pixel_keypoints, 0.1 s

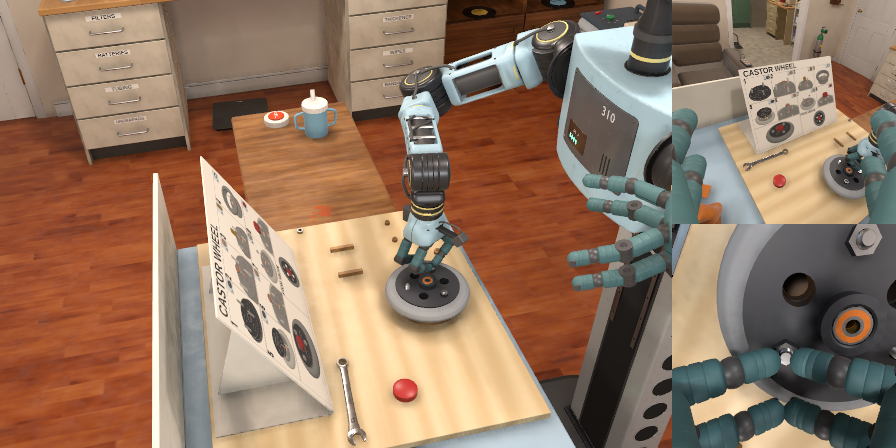R 172 83 1318, 5 79 61, -72 45 -53, 4, tips 19 -9 109, 19 11 109, -19 7 110, -19 -7 109. L 289 7 775, -87 1 49, 36 -67 65, 112, tips 19 66 131, 19 -66 131, -19 -66 131, -19 66 131. Base. Camera 942, -4 -79 -62

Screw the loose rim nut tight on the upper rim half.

R589490500590560499584567501t500506496i500491494m500493493r500506494 L863507500 B500500500
